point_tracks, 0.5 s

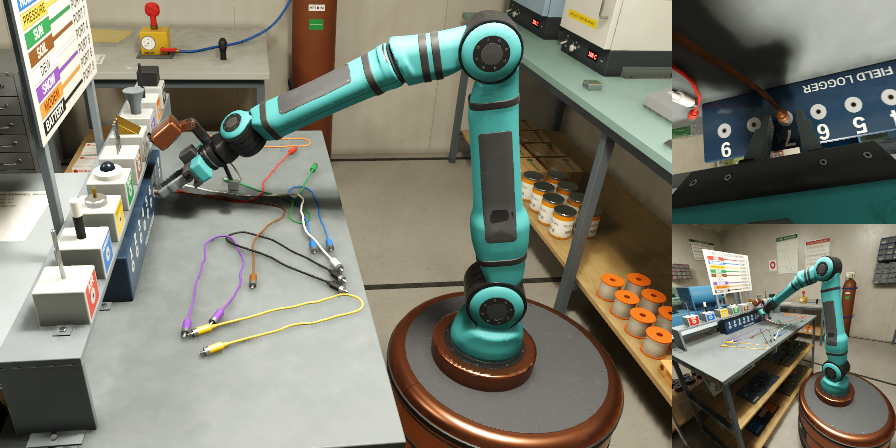R -389 -83 1405, -83 53 19, 12 51 -85, 31. Base. Camera 1521, 4 -86 -51
0: (206.1, 158.0, 1.381)
1: (166.2, 181.7, 1.427)
2: (163.6, 192.0, 1.383)
base: (0.000, 0.000, 0.000)

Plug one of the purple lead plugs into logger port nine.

0: (224.8, 133.3, 1.310)
1: (179.6, 164.2, 1.333)
2: (183.8, 174.2, 1.293)
